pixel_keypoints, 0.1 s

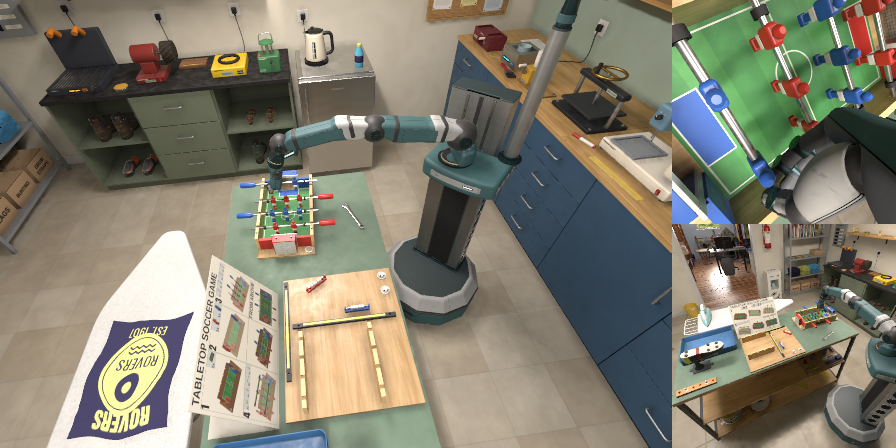R -277 -174 1471, -41 7 91, 5 100 -6, 4, tips 16 36 123, 22 53 125, 4 58 124. Base. Camera 1053, -4 -67 -74

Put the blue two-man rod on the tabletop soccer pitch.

R442434505435440504435443505t499513495i499492497m500493497 B500500500
